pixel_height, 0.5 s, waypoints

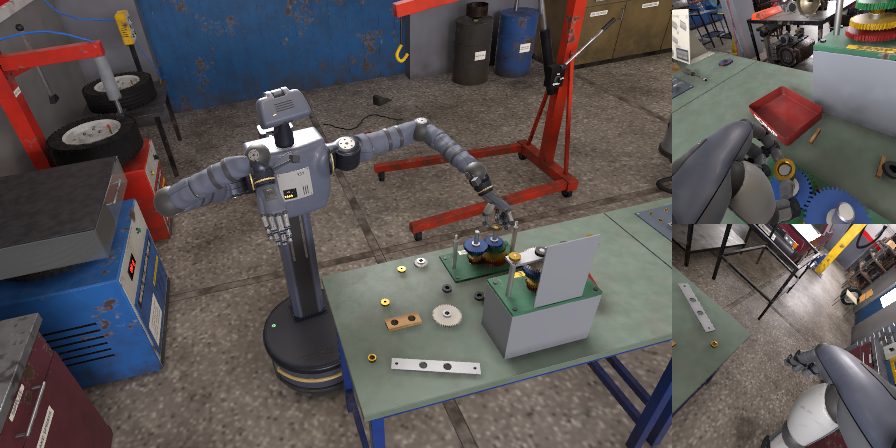R -231 819 1090, 0 100 0, 33 0 -94, 96, tips 15 -12 123, 21 106 124, 4 106 125, -13 107 122, -28 104 102. L 477 1081 1340, -19 88 -43, -92 0 39, 11, tips 17 -29 106, 18 -65 107, 6 -44 66, -10 -42 58, -22 -41 53. Base. Camera 1230, -5 60 80, 100 9 0

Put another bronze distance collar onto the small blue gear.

R282228411 L494234126500500500489t500497499i501503499m500500500r500499499l500500500 B500500500
